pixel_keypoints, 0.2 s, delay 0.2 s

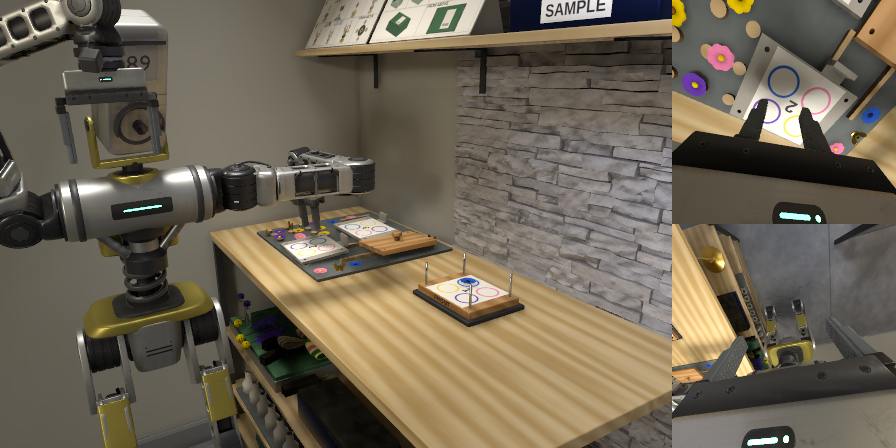R -340 -113 820, 4 95 29, -89 17 -43, 110. L -77 1 1635, 13 92 36, 67 19 -72, 45. Base. Camera 571, -4 -96 -29

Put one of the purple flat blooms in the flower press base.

R268269500324383500234396500 L445442557454498553443493551 B500500500
